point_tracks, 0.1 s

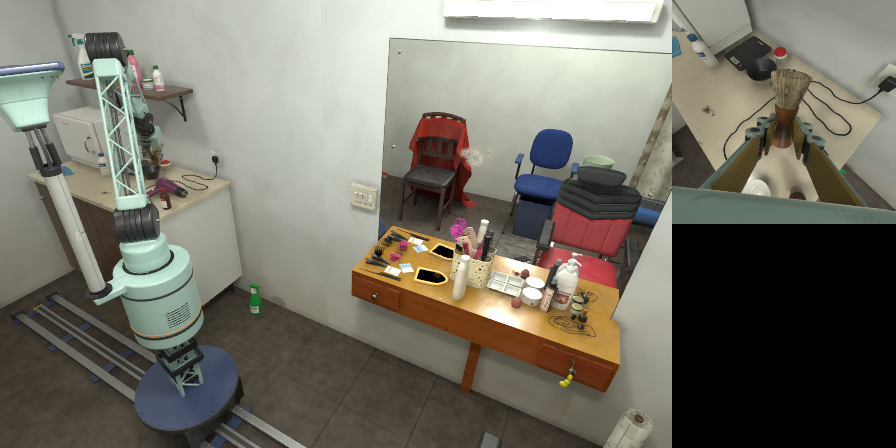R -1008 -369 2225, -19 42 89, 98 4 20, 30. Base. Camera 1957, -1 -86 -51
0: (149.8, 144.0, 2.118)
1: (149.7, 156.5, 2.220)
2: (159.3, 157.2, 2.230)
base: (0.000, 0.000, 0.000)

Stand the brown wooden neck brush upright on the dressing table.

0: (153.7, 145.0, 2.095)
1: (159.1, 155.6, 2.208)
2: (162.8, 155.9, 2.210)
